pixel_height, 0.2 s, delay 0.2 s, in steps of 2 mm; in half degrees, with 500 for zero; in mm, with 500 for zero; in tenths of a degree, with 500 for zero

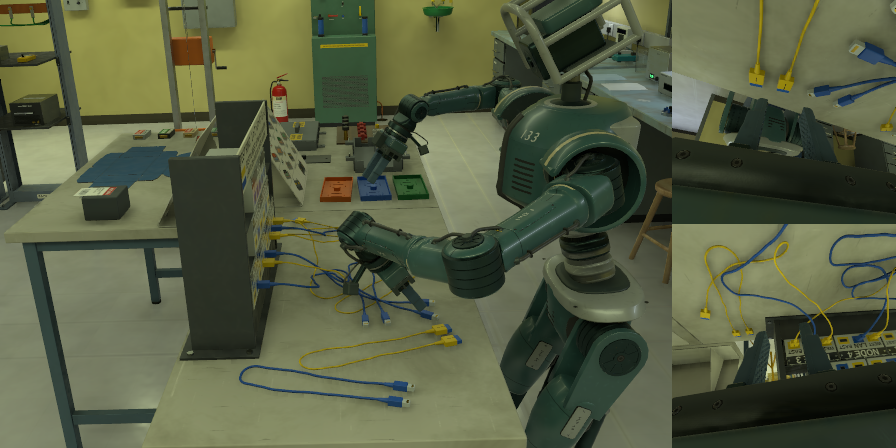R 70 559 1756, -56 82 -14, 25 1 -97, 35. L 137 663 1256, 55 81 21, -30 -4 95, 37. Base. Camera 1615, -1 37 93, 100 3 0

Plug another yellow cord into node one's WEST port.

R369175528 L422289483502502484500 B500500500
